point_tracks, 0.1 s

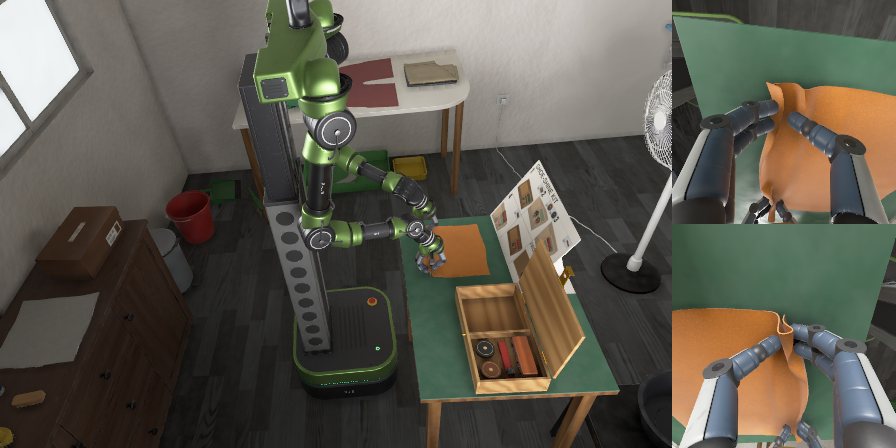R 351 163 1775, 11 73 67, -99 8 8, 10, tips 0 -12 142, 12 13 144, -12 18 144. L 352 29 1920, 11 73 67, 99 -8 -8, 11, tips 0 13 142, 12 -14 144, -12 -17 145. Base. Camera 2151, -11 -73 -67
0: (430.1, 244.2, 1.695)
1: (433.5, 266.5, 1.774)
2: (425.3, 267.1, 1.777)
3: (0.000, -0.012, 0.142)
4: (0.012, 0.013, 0.144)
5: (-0.012, 0.018, 0.144)
10: (423.1, 207.8, 1.839)
11: (426.7, 230.0, 1.918)
12: (418.9, 230.6, 1.921)
13: (0.000, 0.013, 0.142)
14: (0.012, -0.014, 0.144)
15: (-0.012, -0.017, 0.145)
base: (0.000, 0.000, 0.000)

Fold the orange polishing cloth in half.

0: (431.5, 244.5, 1.695)
1: (433.7, 266.9, 1.775)
2: (428.2, 267.3, 1.777)
3: (0.000, -0.008, 0.141)
4: (0.012, 0.009, 0.143)
5: (-0.012, 0.010, 0.143)
10: (424.3, 207.9, 1.840)
11: (426.8, 230.1, 1.920)
12: (421.4, 230.5, 1.921)
13: (0.000, 0.009, 0.141)
14: (0.012, -0.011, 0.143)
15: (-0.012, -0.009, 0.144)
